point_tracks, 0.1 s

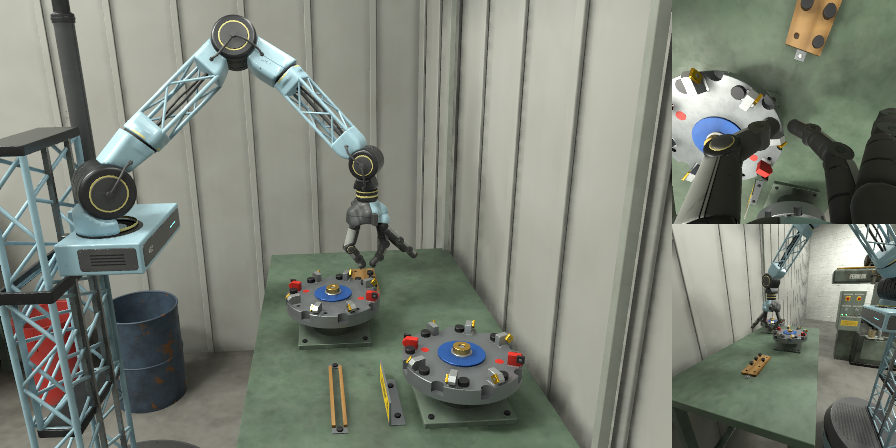R 89 101 1567, 3 95 31, 96 -12 27, 10, tips 0 -18 176, 30 122 160, 0 15 178, -30 125 157. Base. Camera 1595, -3 -95 -31
0: (366.3, 218.2, 1.530)
1: (361.9, 259.9, 1.563)
2: (371.8, 258.5, 1.571)
3: (0.000, -0.018, 0.176)
4: (0.030, 0.122, 0.160)
5: (0.000, 0.015, 0.178)
6: (-0.030, 0.125, 0.157)
base: (0.000, 0.000, 0.000)

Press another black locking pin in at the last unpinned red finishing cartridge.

0: (369.6, 217.3, 1.588)
1: (365.1, 257.1, 1.624)
2: (374.9, 256.6, 1.626)
3: (0.000, -0.017, 0.176)
4: (0.030, 0.126, 0.156)
5: (0.000, 0.015, 0.179)
